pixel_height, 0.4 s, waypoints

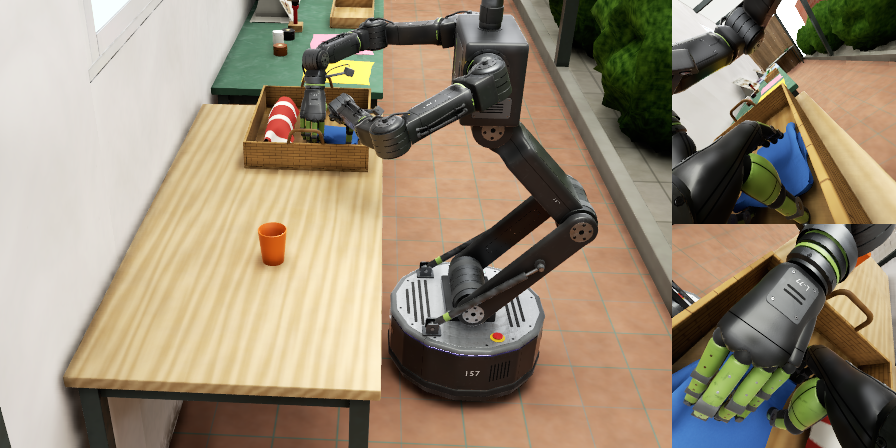R -41 1021 2271, 2 96 29, -6 29 -95, 50, tips 15 14 124, 21 79 125, 4 79 125, -13 80 122, -28 82 109. L 48 1023 2265, 1 95 31, -4 31 -95, 96, tips 15 13 123, 21 -106 124, 4 -106 125, -13 -107 122, -28 -103 103. Base. Camera 1061, 0 51 86, 100 -1 0

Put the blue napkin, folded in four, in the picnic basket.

R318125064500500500501t500500500i500500500m500501500r500500500 L347127062501500500500t500498501i500500500m500500500r500500500l500499500
